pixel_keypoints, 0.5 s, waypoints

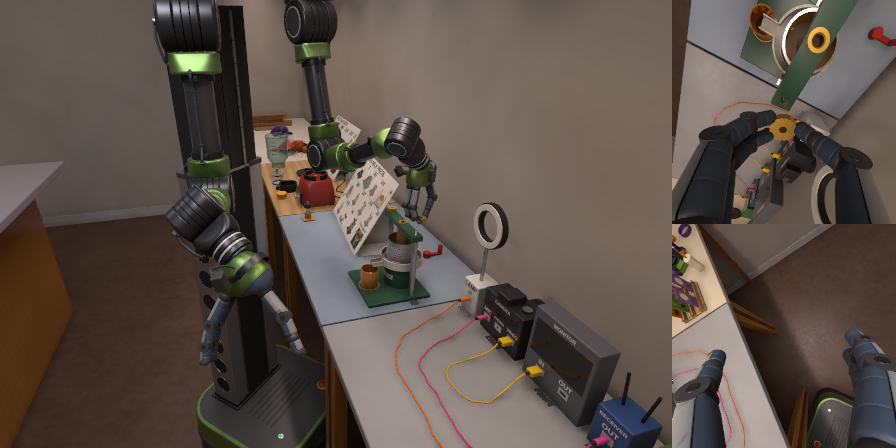R -131 197 646, 12 99 -8, -98 13 17, 126, tips 0 -75 146, 12 74 147, -12 74 147. L 231 -23 1133, 6 93 37, 78 -28 56, 20, tips 0 20 145, 12 -17 146, -12 -18 147. Base. Camera 745, 0 -90 -43

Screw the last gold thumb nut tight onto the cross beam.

R408572500460681500373692500 L583426503586488499579492506t500484494i500512495m500515495 B500500500
